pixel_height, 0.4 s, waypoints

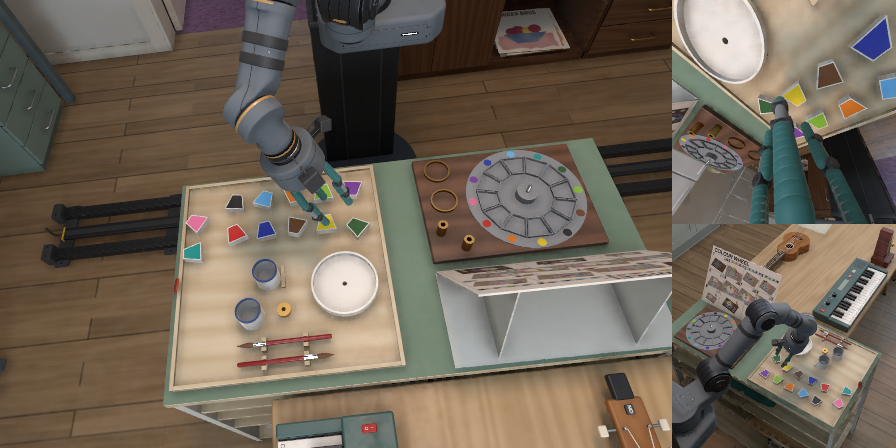R -64 793 501, 32 95 3, -94 32 -9, 56. Base. Camera 880, -6 87 50, 100 7 0

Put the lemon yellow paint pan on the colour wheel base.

R330214049
